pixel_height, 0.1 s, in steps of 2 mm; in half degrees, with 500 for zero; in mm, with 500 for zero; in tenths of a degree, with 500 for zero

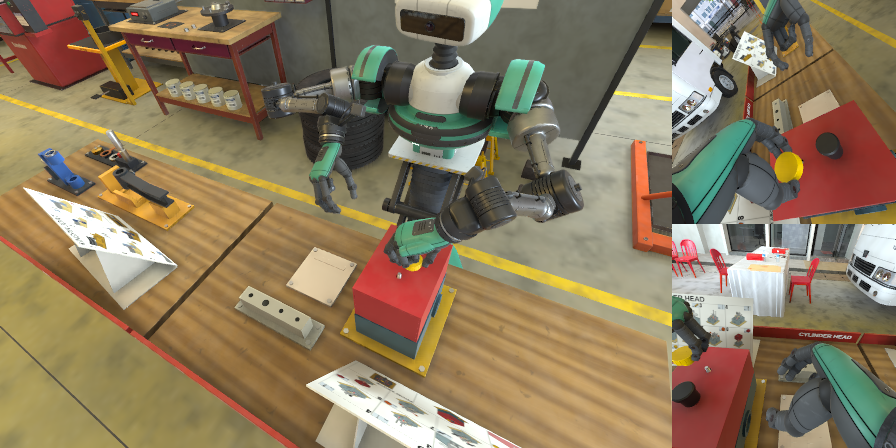R -32 528 563, 38 84 -38, -70 0 -71, 46, tips 15 16 124, 24 77 125, 6 77 125, -10 40 66, -21 39 59. L 105 554 400, 1 100 0, 95 -1 -30, 33, tips 15 -22 124, 24 -70 125, 7 -70 125, -10 -43 56, -22 -42 50. Base. Camera 1647, -7 73 68, 100 10 0

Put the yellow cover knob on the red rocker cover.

R343200559500500500501t500499500i500500500m500500500r500500500l500500500 L401261541500500501486t501483496i499508498m500507498r500501500l500500501 B500500500
